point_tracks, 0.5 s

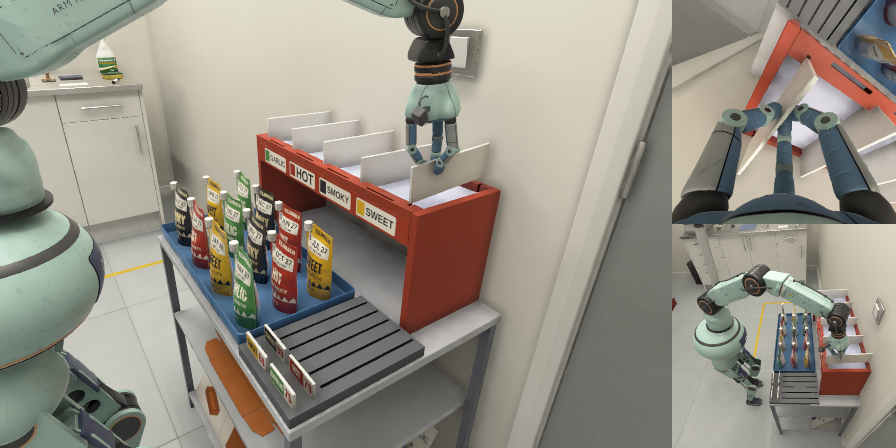R 176 -106 768, 11 87 47, -59 -33 74, 1, tips 0 -11 146, 4 4 145, -6 4 145. Base. Camera 571, 2 -90 -44
0: (431.8, 97.7, 0.711)
1: (436.3, 166.0, 0.760)
2: (427.7, 163.5, 0.775)
3: (0.000, -0.011, 0.146)
4: (0.004, 0.004, 0.145)
5: (-0.006, 0.004, 0.145)
base: (0.000, 0.000, 0.000)

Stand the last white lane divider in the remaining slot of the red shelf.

0: (431.1, 104.3, 0.716)
1: (437.2, 172.8, 0.760)
2: (424.1, 168.7, 0.784)
3: (0.000, 0.008, 0.135)
4: (-0.016, -0.010, 0.128)
5: (0.013, -0.008, 0.129)
